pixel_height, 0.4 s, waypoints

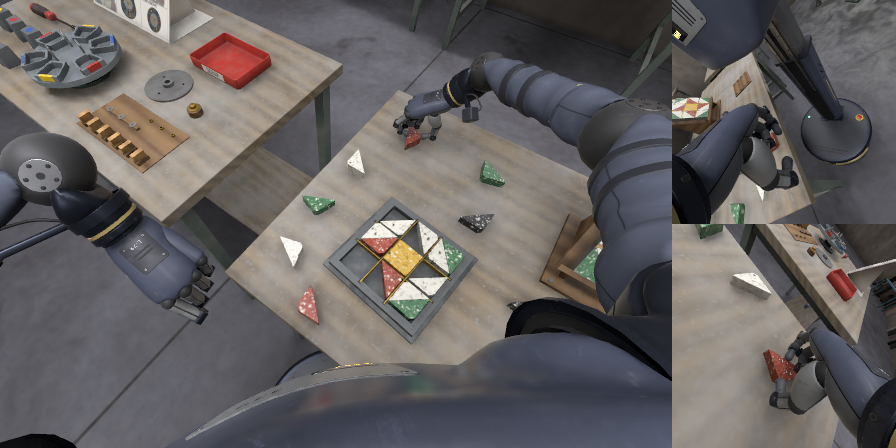R 201 598 582, 0 100 0, -97 0 26, 17, tips 18 24 107, 18 69 108, 6 44 69, -10 40 61, -21 40 55. L -215 445 122, 0 100 0, -79 0 62, 22, tips 16 -21 106, 17 -73 107, 6 -44 74, -10 -40 66, -21 -39 59. Base. Camera 612, 0 88 48, 100 0 0

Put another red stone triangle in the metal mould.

R414134024500492500485t501512496i502488495m500500496r500501496l500500498 L186297167500500500499t500500500i500500500m500500500r500500500l500500500 B500500500
